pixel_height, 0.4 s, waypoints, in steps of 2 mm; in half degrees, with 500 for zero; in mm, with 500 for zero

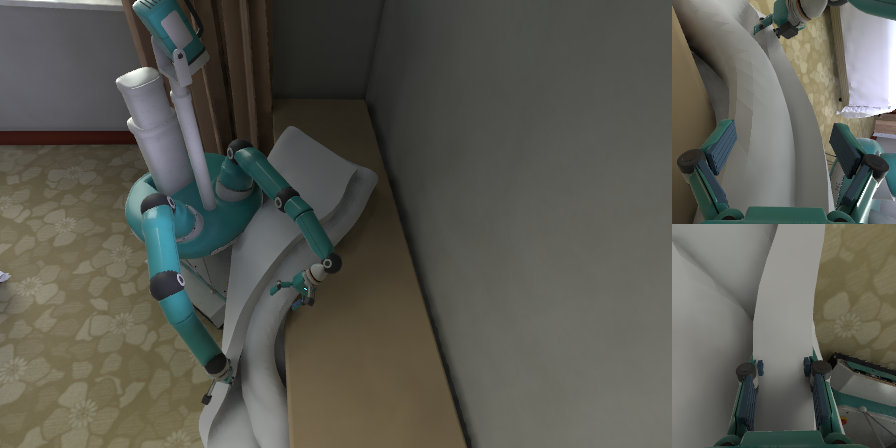R -249 1450 332, 0 100 0, -97 0 26, 31. L -59 1206 546, -69 65 -32, -72 -67 18, 96. Camera 1841, 9 80 59, 99 -11 0

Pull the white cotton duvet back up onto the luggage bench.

R223379197500500500490 L281301315500500500500
